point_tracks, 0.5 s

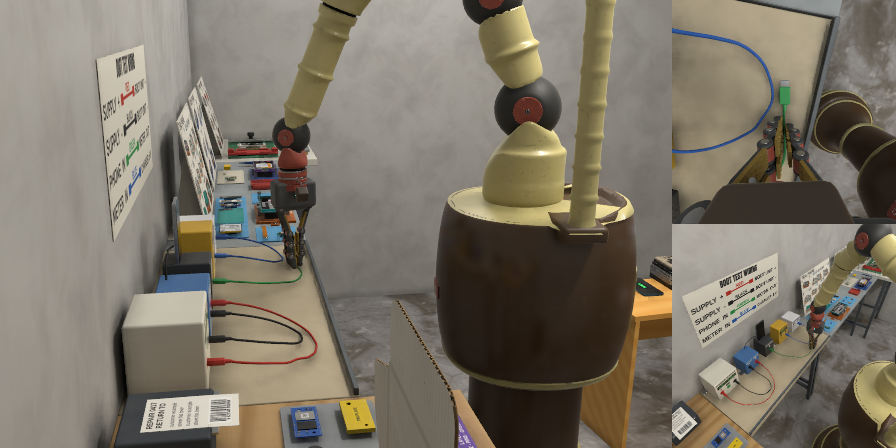R -92 77 1631, 1 96 27, 94 -10 32, 4. Base. Camera 538, -1 -96 -27
0: (292.5, 205.4, 1.599)
1: (289.1, 257.8, 1.628)
2: (299.1, 256.6, 1.635)
base: (0.000, 0.000, 0.000)

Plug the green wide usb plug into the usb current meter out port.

0: (293.0, 202.6, 1.597)
1: (290.3, 255.0, 1.627)
2: (299.0, 254.1, 1.632)
